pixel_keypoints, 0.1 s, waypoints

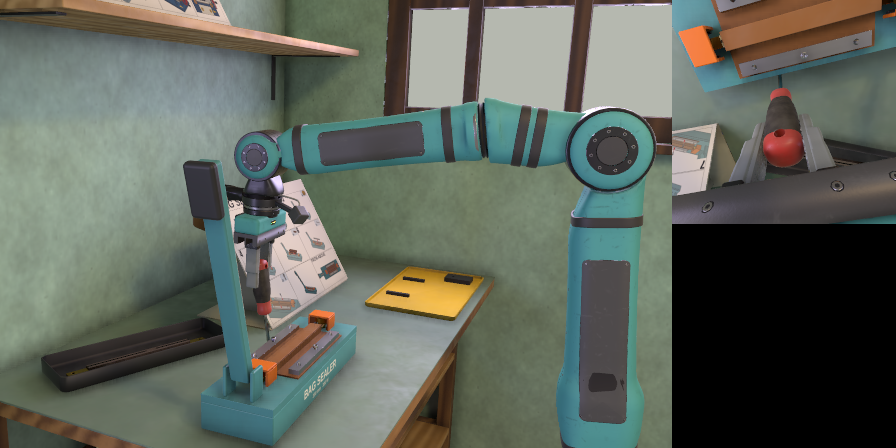R -141 97 1137, -7 97 22, -36 18 -91, 32. Camera 1305, 3 -98 -21

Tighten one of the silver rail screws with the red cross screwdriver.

R427484499435577493424587498
